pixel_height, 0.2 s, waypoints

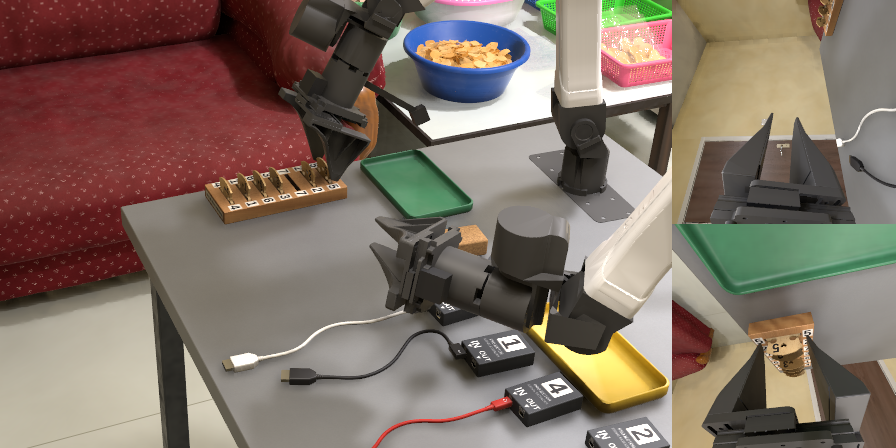R 8 758 1364, -44 88 -19, 42 1 -91, 56. L 68 663 1034, -86 -3 50, -16 97 -21, 28. Camera 797, 1 53 85, 100 -2 0

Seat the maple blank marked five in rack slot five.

R328163038500500500506 L383234134500501500499
